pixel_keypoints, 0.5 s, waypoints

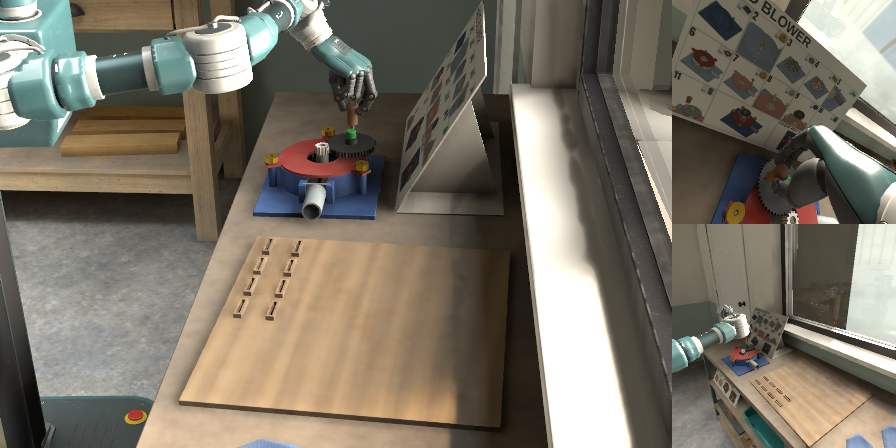R 30 -223 2036, 4 87 49, 93 14 -33, 16, tips 14 30 124, 24 61 126, 7 63 125, -10 43 56, -22 42 51. Base. Camera 906, -3 -88 -47

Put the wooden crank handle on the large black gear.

R513238502510328500520330503t501514496i498491497m500495498r500500499l501499501 B500500500
